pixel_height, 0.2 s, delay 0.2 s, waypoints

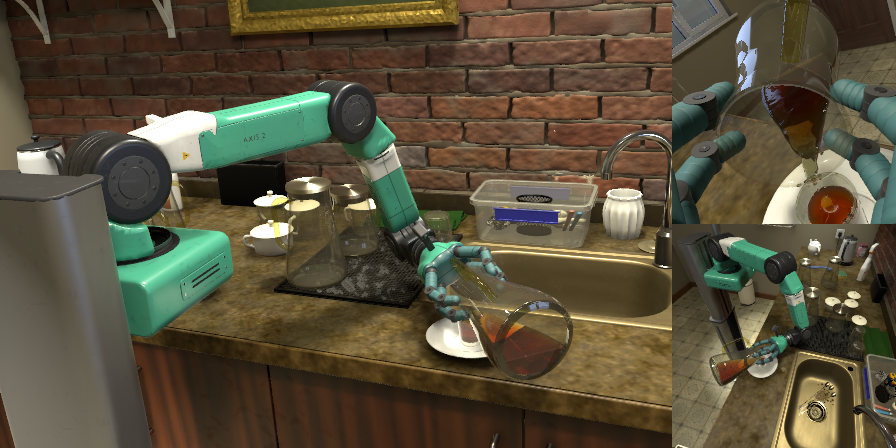R 186 501 1055, 35 6 -94, -84 47 -28, 58, tips 19 -37 146, 18 38 146, -18 36 146, -18 -35 146. Camera 608, -3 33 94, 100 8 0

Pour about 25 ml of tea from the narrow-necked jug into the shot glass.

R476291109498500499486t499526492i505460483m505461490r505540487
